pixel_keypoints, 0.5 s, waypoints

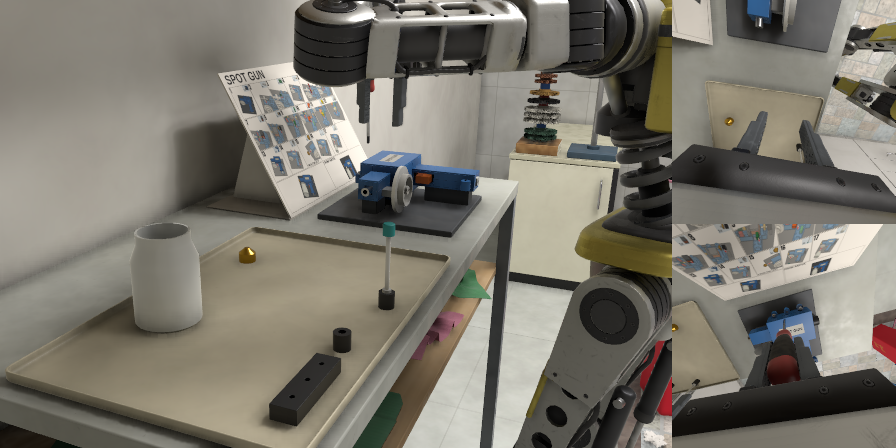R 61 -310 1311, 1 95 31, 43 -29 85, 29. L 70 -167 1048, -1 95 31, 88 16 -44, 46. Base. Camera 391, 1 -95 -31

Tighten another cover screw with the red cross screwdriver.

R532164511539261515527259506 L546220500 B500500500
